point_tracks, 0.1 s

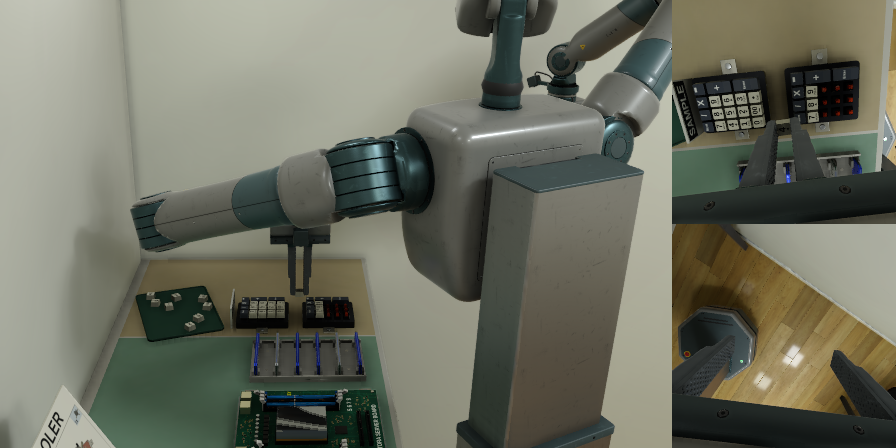R 506 -126 1830, -2 93 38, 89 -16 43, 128. L -82 144 1750, -3 92 38, 100 -1 10, 18. Base. Camera 889, 2 -93 -38
0: (557.6, 119.0, 1.785)
1: (526.3, 173.1, 1.798)
2: (574.8, 165.1, 1.862)
10: (298.9, 238.2, 1.704)
11: (306.8, 287.2, 1.752)
12: (290.0, 287.5, 1.748)
base: (0.000, 0.000, 0.000)

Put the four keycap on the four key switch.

0: (557.7, 119.0, 1.785)
1: (526.3, 173.0, 1.798)
2: (574.8, 165.1, 1.862)
10: (325.2, 246.6, 1.710)
11: (332.2, 295.2, 1.757)
12: (316.6, 295.4, 1.755)
